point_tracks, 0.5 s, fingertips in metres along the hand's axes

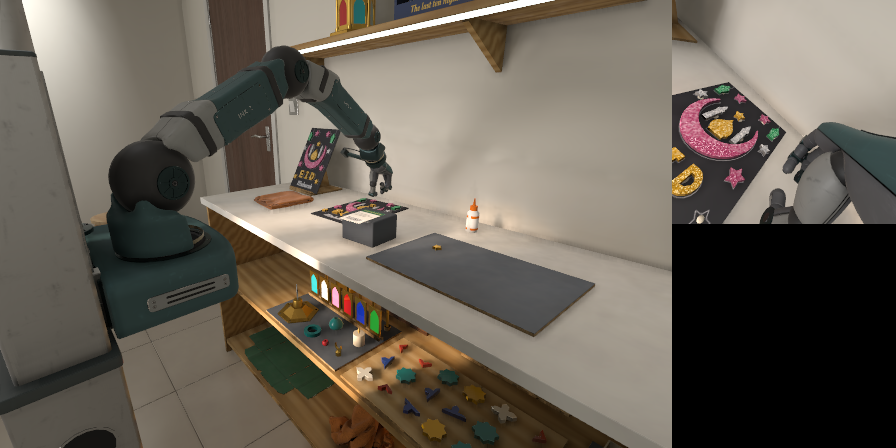R 143 -92 1179, -5 92 39, 68 -26 69, 13, tips 17 26 106, 18 65 108, 6 44 74. Base. Camera 379, -2 -95 -32
0: (381.8, 159.3, 1.132)
1: (375.3, 196.2, 1.168)
2: (381.2, 194.2, 1.191)
3 thumb: (0.017, 0.026, 0.106)
4 index: (0.018, 0.065, 0.108)
5 middle: (0.006, 0.044, 0.074)
base: (0.000, 0.000, 0.000)

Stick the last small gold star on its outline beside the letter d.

0: (409.7, 157.4, 1.012)
1: (405.0, 199.3, 1.041)
2: (411.0, 197.3, 1.061)
3 thumb: (0.017, 0.029, 0.106)
4 index: (0.017, 0.065, 0.108)
5 middle: (0.006, 0.044, 0.075)
